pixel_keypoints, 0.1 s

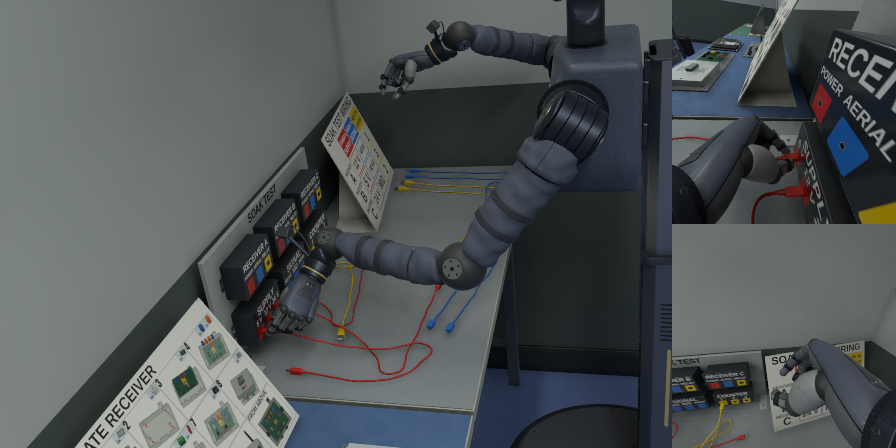R 137 -332 1972, -43 90 2, -75 -37 54, 13, tips 15 27 124, 15 66 126, 6 44 74, -10 40 66, -21 39 60. L -139 223 1664, -55 72 43, 8 -47 88, 0, tips 16 -39 124, 16 -59 126, 7 -45 63, -10 -43 56, -22 -42 51. Base. Camera 953, -15 -89 -43

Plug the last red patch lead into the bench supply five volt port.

R573240500559308499546300501t500500500i499500500m500500500r500500499l500501500 L464597500435649500434657500t500498500i501502499m500500500r500500500l500500500 B500500500
